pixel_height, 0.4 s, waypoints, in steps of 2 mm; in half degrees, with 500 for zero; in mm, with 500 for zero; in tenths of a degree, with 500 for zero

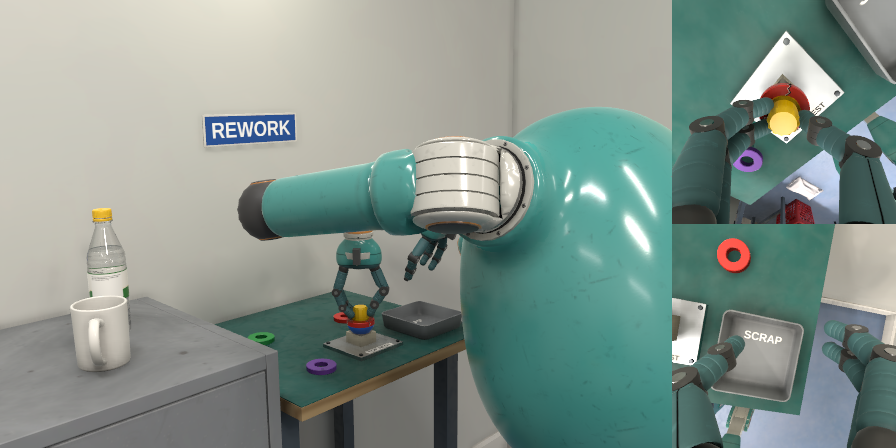R 175 340 1372, -31 90 30, 56 -8 82, 76, tips 0 -47 145, 12 46 147, -12 46 147. L 38 387 1229, 1 100 1, 99 -1 -15, 21, tips 0 20 145, 12 -18 147, -12 -18 147. Base. Camera 1264, 0 17 99, 100 3 0

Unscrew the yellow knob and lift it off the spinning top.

R418267462500500500499t500499501i500500500m500500500 L360308438499396500484t500482493i500515495m500515494 B500500500
